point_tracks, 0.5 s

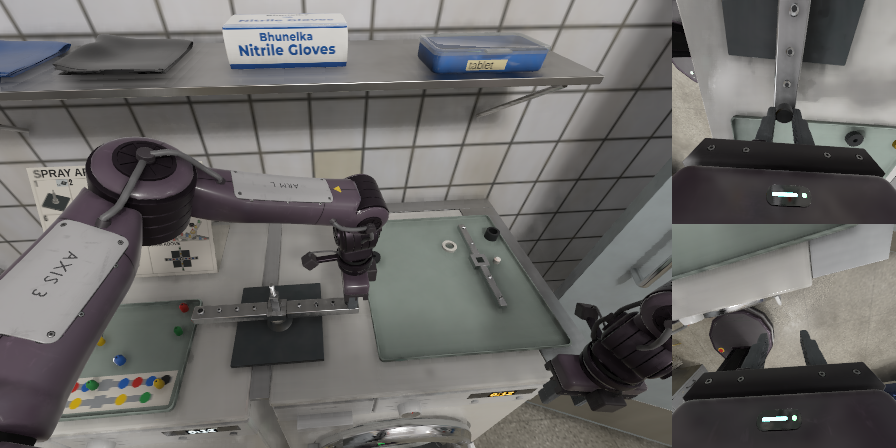R 403 308 544, 0 72 69, 100 5 -5, 46. L 35 164 680, 0 73 69, -7 -69 72, 23. Base. Camera 677, 0 -73 -69
0: (601.4, 369.4, 0.461)
1: (541.9, 394.4, 0.545)
2: (579.9, 397.0, 0.542)
10: (352.9, 262.4, 0.598)
11: (349.5, 288.5, 0.696)
12: (351.6, 305.1, 0.665)
base: (0.000, 0.000, 0.000)

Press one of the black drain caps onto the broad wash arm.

0: (601.5, 369.4, 0.461)
1: (542.0, 394.4, 0.545)
2: (580.0, 397.1, 0.542)
10: (356.6, 267.8, 0.608)
11: (350.7, 297.1, 0.698)
12: (351.7, 304.8, 0.684)
